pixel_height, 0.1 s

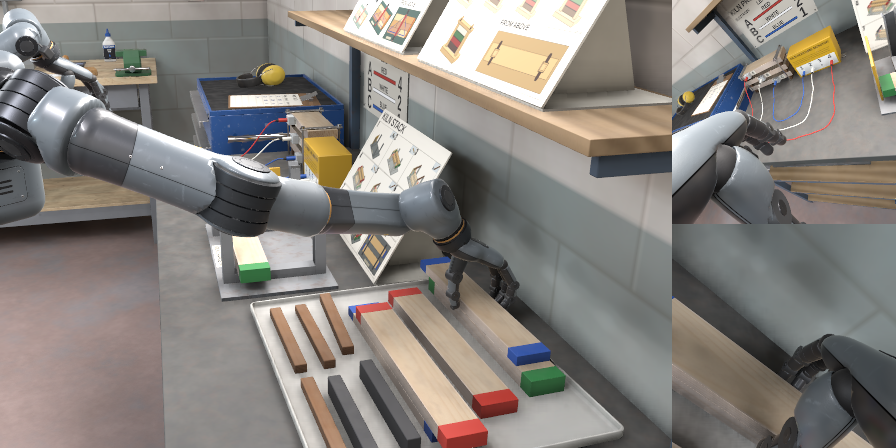R 248 575 1136, 1 100 0, 96 -1 28, 62, tips 17 8 123, 27 86 125, 6 86 125, -16 86 121. L -586 348 1636, 0 100 0, -67 0 -74, 96, tips 17 13 122, 29 -106 123, 6 -107 125, -18 -107 121. Camera 625, 0 36 93, 100 0 0

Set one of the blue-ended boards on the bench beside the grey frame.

R475298049500500500491t500506500i500495500m500494500r500494500 L081111277
